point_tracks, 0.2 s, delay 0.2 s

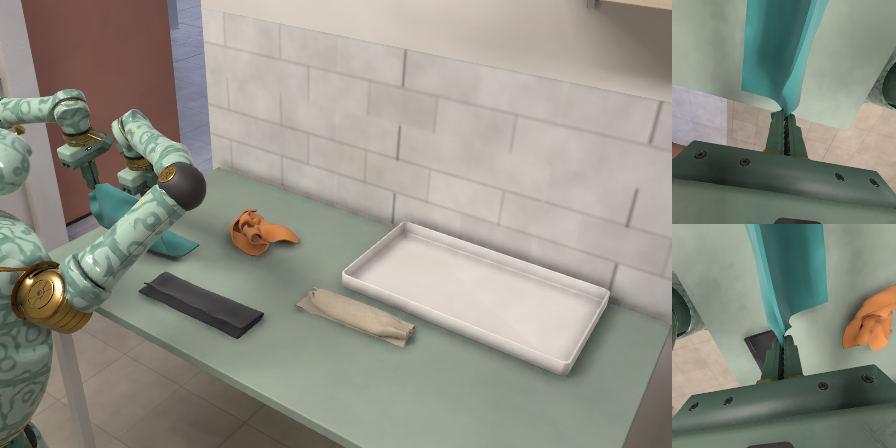R -437 -37 1633, 4 81 58, 56 -50 66, 4. L -614 -104 1735, 5 81 59, -56 51 -65, 3. Base. Camera 972, 2 -87 -50
0: (140.8, 163.8, 1.563)
1: (147.6, 209.8, 1.625)
2: (154.9, 204.9, 1.641)
10: (79.5, 140.3, 1.664)
11: (88.4, 184.2, 1.727)
12: (95.8, 179.8, 1.743)
base: (0.000, 0.000, 0.000)

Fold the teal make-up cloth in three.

0: (129.8, 183.8, 1.554)
1: (134.6, 230.4, 1.611)
2: (142.2, 225.8, 1.627)
10: (69.1, 159.3, 1.655)
11: (76.1, 203.7, 1.714)
12: (83.8, 199.5, 1.730)
